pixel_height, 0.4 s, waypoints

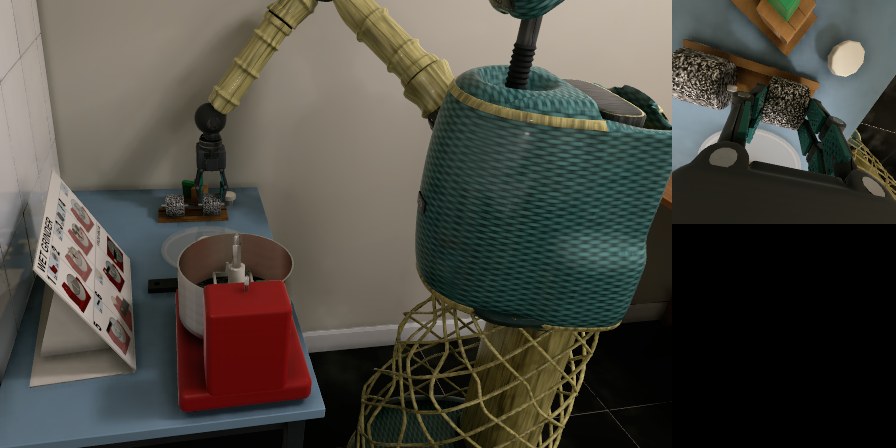R -294 786 1579, 0 100 0, 97 0 25, 52. Base. Camera 861, 5 47 88, 100 -9 0

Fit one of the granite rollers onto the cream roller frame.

R214184164499464502488 B500500500
